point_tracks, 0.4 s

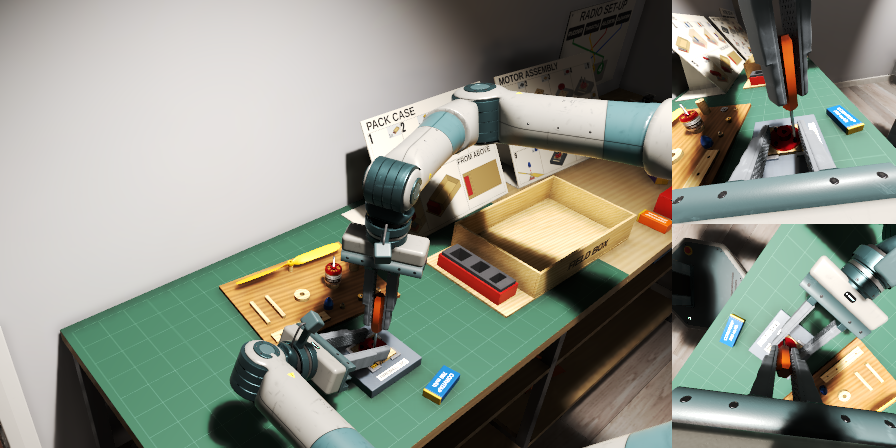R 70 158 1051, -4 83 55, -95 -20 23, 20. L 63 212 1107, 68 -1 73, 66 44 -61, 45. Base. Camera 835, 5 -83 -56
0: (382.8, 259.7, 0.985)
1: (388.2, 319.9, 1.047)
2: (365.3, 314.3, 1.056)
10: (323.3, 354.2, 1.019)
11: (383.5, 353.5, 1.087)
12: (358.1, 333.0, 1.126)
base: (0.000, 0.000, 0.000)

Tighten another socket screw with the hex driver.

0: (382.3, 260.8, 0.986)
1: (378.1, 322.0, 1.044)
2: (374.9, 314.0, 1.060)
10: (323.4, 354.4, 1.019)
11: (383.5, 354.0, 1.088)
12: (358.1, 333.6, 1.127)
